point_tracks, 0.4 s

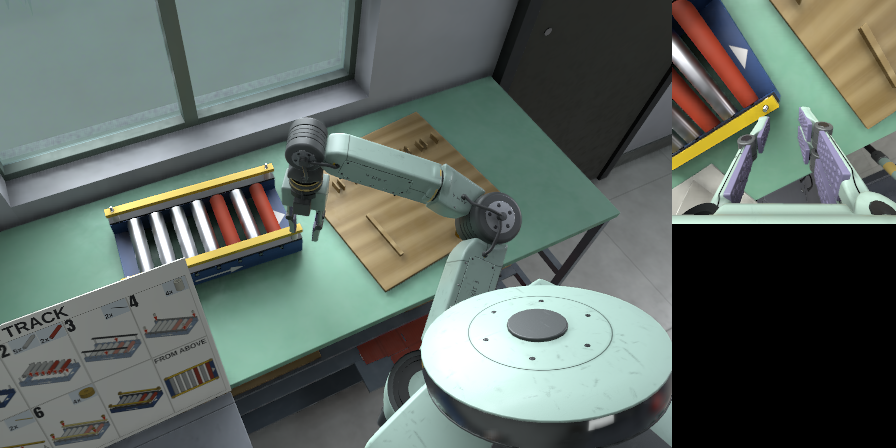R -65 5 1178, -6 58 81, 99 16 -4, 37. Base. Camera 1083, 5 -58 -81
0: (304.7, 189.0, 1.080)
1: (290.5, 223.1, 1.179)
2: (317.3, 227.4, 1.176)
base: (0.000, 0.000, 0.000)

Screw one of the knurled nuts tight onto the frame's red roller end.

0: (324.3, 187.2, 1.088)
1: (308.5, 224.9, 1.181)
2: (335.2, 222.1, 1.189)
